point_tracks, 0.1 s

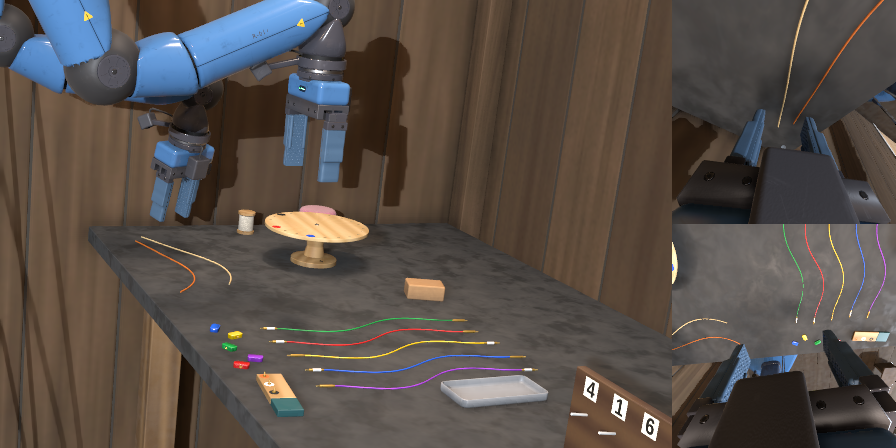R -36 -83 1577, -11 97 24, 49 26 -83, 94. L -283 -24 1917, -27 89 36, -62 13 -77, 47. Camera 533, 11 -97 -24
0: (318.4, 79.3, 1.548)
1: (291.1, 155.6, 1.624)
2: (329.3, 173.2, 1.529)
10: (185.4, 144.8, 1.874)
11: (155.2, 211.5, 1.891)
12: (184.1, 206.9, 1.943)

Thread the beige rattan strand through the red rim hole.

0: (318.3, 79.2, 1.548)
1: (291.0, 155.6, 1.624)
2: (329.2, 173.1, 1.529)
10: (186.3, 145.8, 1.873)
11: (162.7, 211.5, 1.902)
12: (178.7, 208.9, 1.931)
